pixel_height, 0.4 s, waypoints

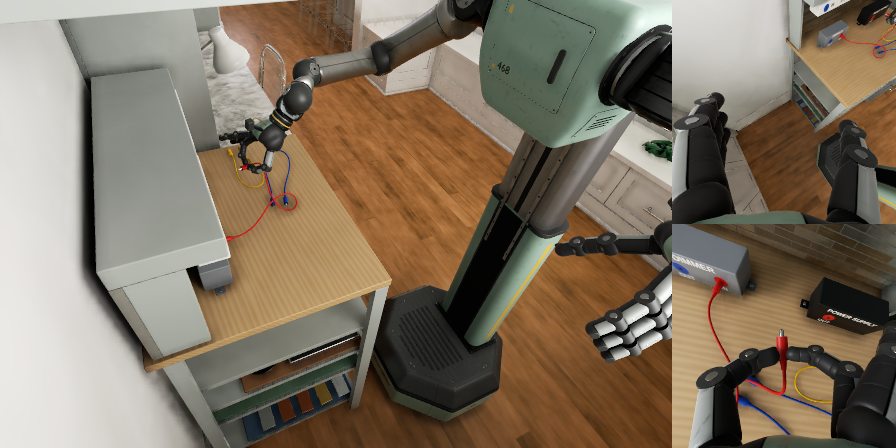R -216 650 847, -60 74 -30, -65 -24 72, 6, tips 0 -14 129, 23 103 128, 0 10 131, -23 103 128. L 321 368 267, -74 68 5, 18 13 97, 126, tips 0 76 145, 23 -74 147, 0 -74 147, -23 -74 147. Base. Camera 783, 3 71 70, 100 -5 0

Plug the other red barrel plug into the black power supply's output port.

R226171064502533502494t500518486i500500500m500472476r500500500 L586287414 B500500500
